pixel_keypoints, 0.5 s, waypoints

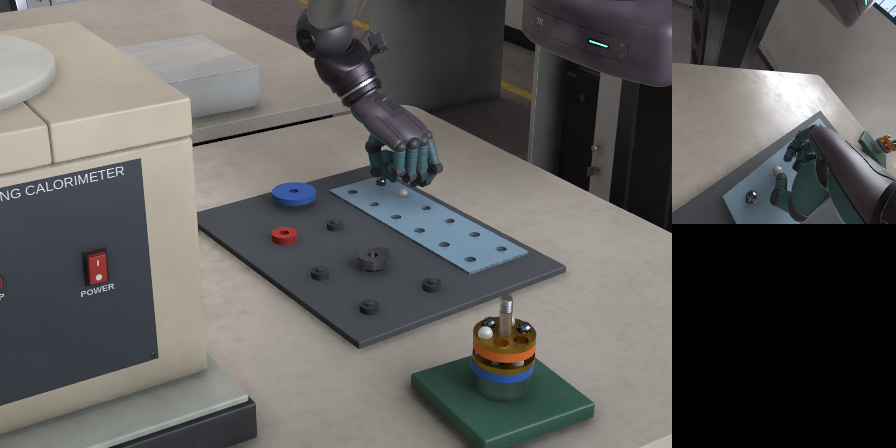R 91 -51 1518, 0 90 43, 87 21 -45, 8, tips 18 30 107, 18 64 108, 6 43 74, -10 40 66, -21 39 59. Base. Camera 631, -1 -90 -43

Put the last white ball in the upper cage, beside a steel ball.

R567328501558448500573454502t500502500i500498500m500501500r500500500l500500500 B500500500
